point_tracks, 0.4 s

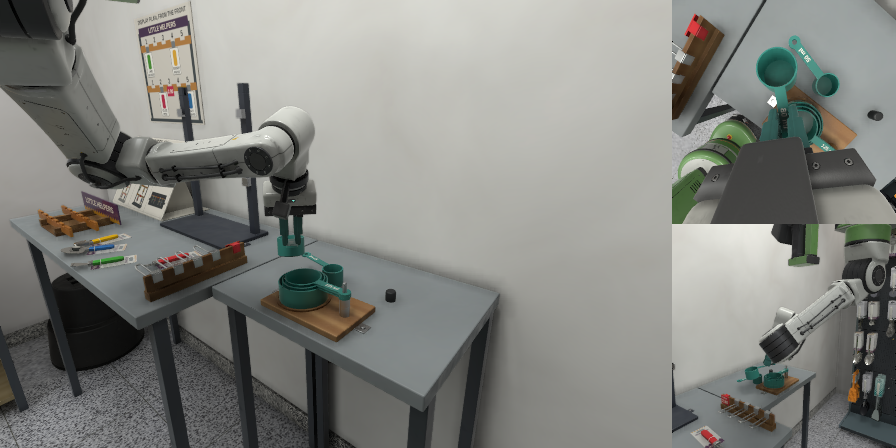R -91 26 730, -5 78 63, 99 -5 14, 15. Base. Camera 388, -1 -95 -32
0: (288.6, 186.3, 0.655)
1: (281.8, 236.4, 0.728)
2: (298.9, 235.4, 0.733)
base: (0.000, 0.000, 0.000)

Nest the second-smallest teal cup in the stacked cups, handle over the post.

0: (328.3, 194.7, 0.608)
1: (309.4, 245.7, 0.678)
2: (318.4, 243.4, 0.689)
